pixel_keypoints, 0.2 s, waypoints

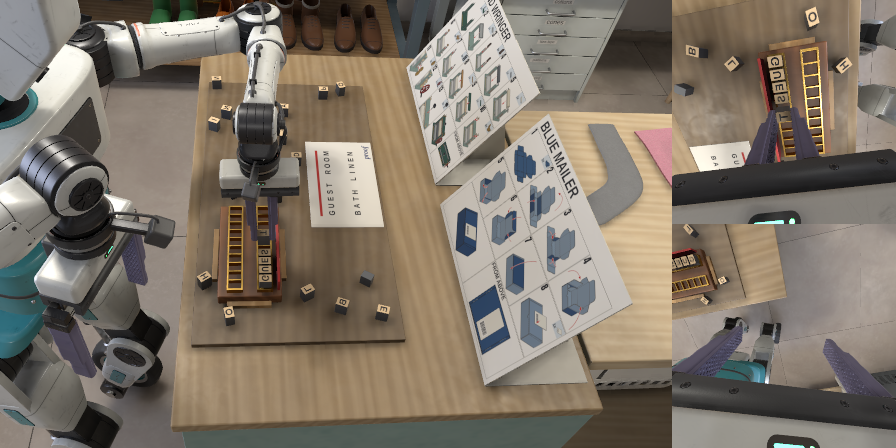R -280 119 800, -10 64 77, -25 73 -64, 128. L -133 14 1170, -5 65 76, -100 3 -9, 21. Base. Camera 1893, 10 -64 -76

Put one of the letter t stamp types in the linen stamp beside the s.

R258556500 L424449507418516507437515507 B500500500
